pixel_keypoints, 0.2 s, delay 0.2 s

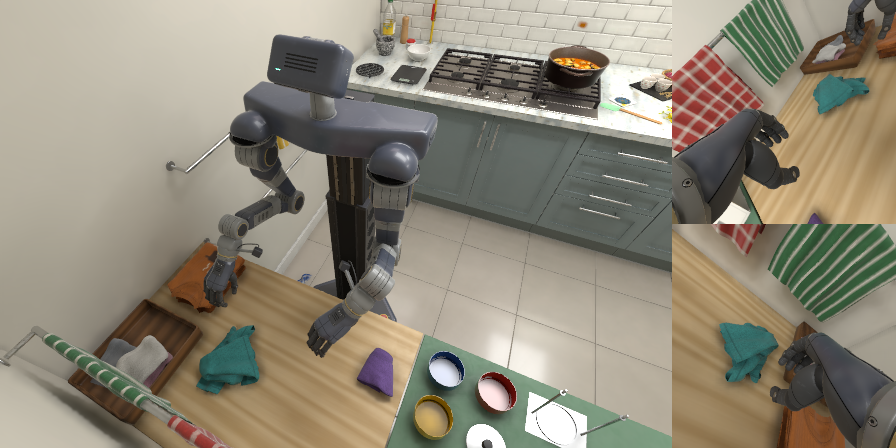R -343 234 1083, 1 73 68, -45 61 -65, 35, tips 15 21 124, 21 72 125, 4 71 126, -12 72 122, -27 74 110. L -28 311 924, -10 72 69, 87 -27 41, 47, tips 15 -16 125, 21 -78 125, 4 -78 125, -13 -78 122, -28 -80 109. Base. Camera 1899, -6 -66 -75

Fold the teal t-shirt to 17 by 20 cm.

R393592524408614525395635523t500501500i500500500m500500500r500500500l500500500 L493633500498662498479675502t500501500i500500500m500500500r500501499l499501500 B500500500
